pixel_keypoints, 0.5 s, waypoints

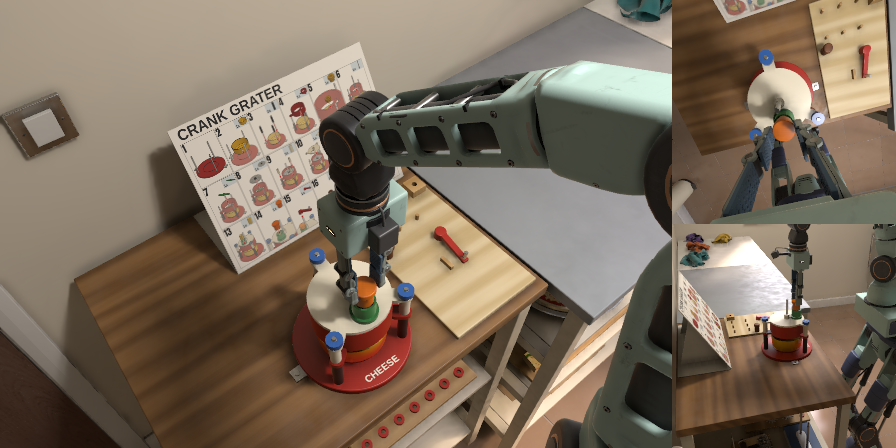R 40 82 798, 5 63 77, 81 -48 35, 36. Base. Camera 889, -5 -64 -77

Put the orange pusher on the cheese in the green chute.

R526514516512604516540577514 B500500500
